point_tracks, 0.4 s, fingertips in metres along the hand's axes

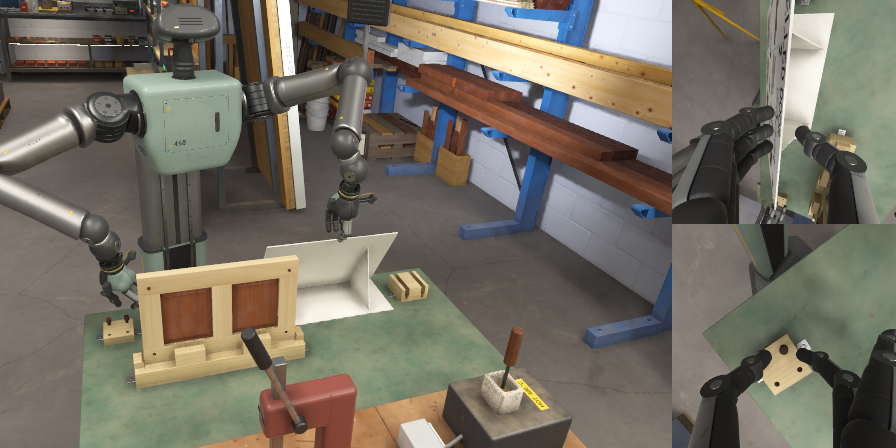R -604 228 1577, -2 75 66, 98 14 -12, 28, tips 0 -24 145, 23 102 130, 0 22 147, -23 102 129. L 8 23 1624, -18 72 67, 32 69 -65, 25, tips 0 22 145, 23 -20 146, 0 -20 146, -23 -20 146. Base. Camera 1033, 7 -89 -44
0: (114.5, 273.5, 1.498)
1: (116.7, 301.1, 1.580)
2: (132.4, 303.7, 1.574)
3 thumb: (0.000, -0.024, 0.145)
4 index: (0.023, 0.102, 0.130)
5 middle: (0.000, 0.022, 0.147)
6 ring: (-0.023, 0.102, 0.129)
10: (345.3, 200.5, 1.543)
11: (340.1, 236.2, 1.609)
12: (335.3, 225.6, 1.639)
13 thumb: (0.000, 0.022, 0.145)
14 index: (0.023, -0.020, 0.146)
15 middle: (0.000, -0.020, 0.146)
16 ring: (-0.023, -0.020, 0.146)
base: (0.000, 0.000, 0.000)

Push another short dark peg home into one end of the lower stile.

0: (114.8, 280.8, 1.506)
1: (116.6, 307.7, 1.588)
2: (132.3, 310.4, 1.582)
3 thumb: (0.000, -0.024, 0.146)
4 index: (0.023, 0.103, 0.129)
6 ring: (-0.023, 0.102, 0.130)
10: (343.0, 205.7, 1.560)
11: (337.7, 239.7, 1.629)
12: (333.7, 230.8, 1.654)
13 thumb: (0.000, 0.017, 0.145)
14 index: (0.023, -0.016, 0.146)
15 middle: (0.000, -0.016, 0.146)
16 ring: (-0.023, -0.016, 0.146)
